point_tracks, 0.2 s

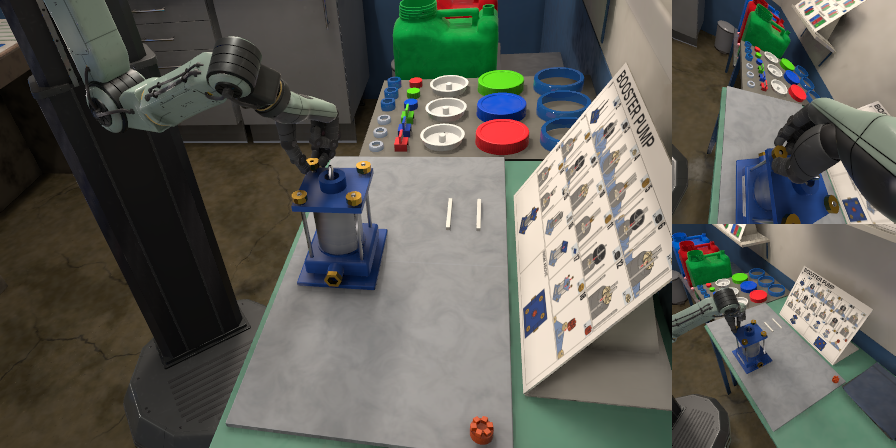R -44 -118 1036, 12 78 61, 73 -49 48, 16, tips 20 38 148, 32 75 150, 8 72 149, -14 52 67. Base. Camera 1548, -13 -78 -61
0: (300.5, 99.5, 0.963)
1: (303.6, 163.4, 1.028)
2: (318.3, 154.9, 1.045)
3: (0.020, 0.038, 0.148)
4: (0.032, 0.075, 0.150)
5: (0.008, 0.072, 0.149)
6: (-0.014, 0.052, 0.067)
base: (0.000, 0.000, 0.000)

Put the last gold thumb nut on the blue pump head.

0: (300.3, 101.1, 0.965)
1: (306.1, 162.7, 1.034)
2: (315.4, 158.3, 1.043)
3: (0.022, 0.055, 0.143)
4: (0.029, 0.063, 0.146)
5: (0.008, 0.067, 0.147)
6: (-0.014, 0.051, 0.068)
